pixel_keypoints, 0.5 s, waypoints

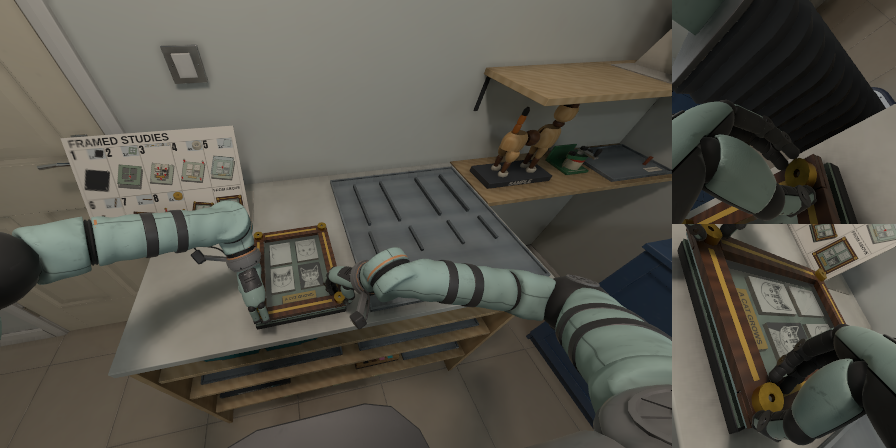R 8 162 587, -2 69 72, -72 -51 47, 25, tips 13 20 105, 20 59 105, 6 58 105. L -167 188 557, -1 69 72, -51 -63 59, 25, tips 13 -21 105, 20 -58 105, 5 -58 105. Base. Head -12 42. Camera 591, 1 -69 -72

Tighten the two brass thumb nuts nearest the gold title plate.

R504560502509614504497597499t500500500i500490501m500497499 L409585504420621493424636514t500489497i500506499m500507498 B501500500
